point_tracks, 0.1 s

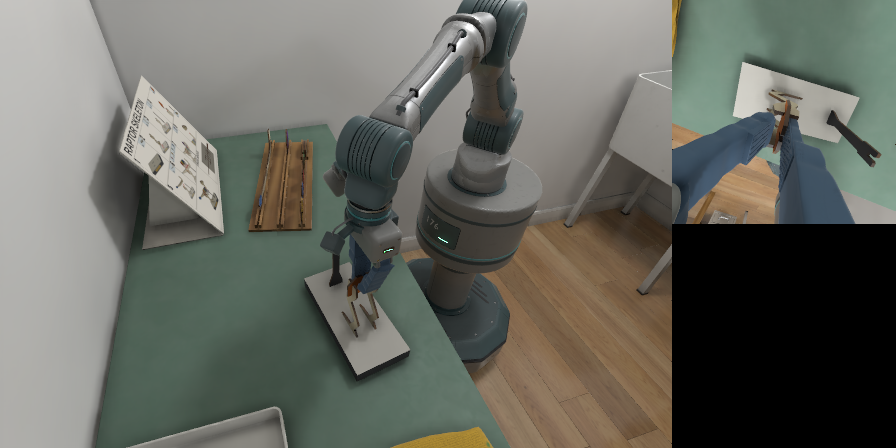R 45 91 641, -1 74 67, -43 -61 66, 12. Camera 649, 0 -75 -66
0: (366.3, 224.8, 0.560)
1: (366.0, 283.3, 0.631)
2: (357.1, 270.1, 0.652)

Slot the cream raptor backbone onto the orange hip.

0: (366.1, 212.3, 0.547)
1: (365.8, 273.6, 0.617)
2: (356.6, 260.4, 0.638)
